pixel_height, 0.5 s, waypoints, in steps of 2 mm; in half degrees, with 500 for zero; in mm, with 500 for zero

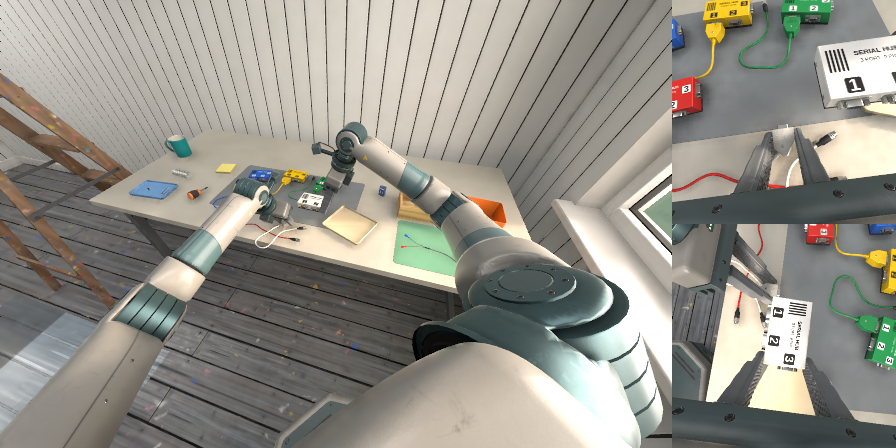R -33 508 605, -29 95 10, 30 -1 95, 59. L -188 588 602, 14 87 48, 96 0 -28, 32. Camera 1411, 0 71 71, 100 0 0

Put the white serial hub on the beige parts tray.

R326203452500500500490 L285221408500500500512
